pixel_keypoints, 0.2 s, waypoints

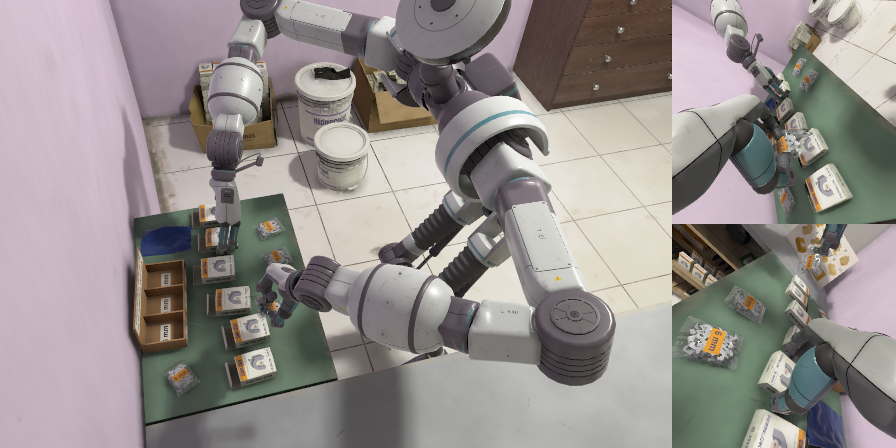R -307 34 1588, -26 67 69, 18 74 -65, 64, tips 22 15 153, 30 100 154, 6 100 154. L -154 193 1282, -46 71 53, 35 69 -63, 14, tips 24 -34 133, 26 -83 135, 8 -54 91. Base. Camera 2036, 3 -67 -74

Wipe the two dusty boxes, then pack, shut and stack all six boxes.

R395470497388501493389529500t501512499i500495501m501496499 L450558495422618487419604484t500499499i500501499m500500501 B500500500
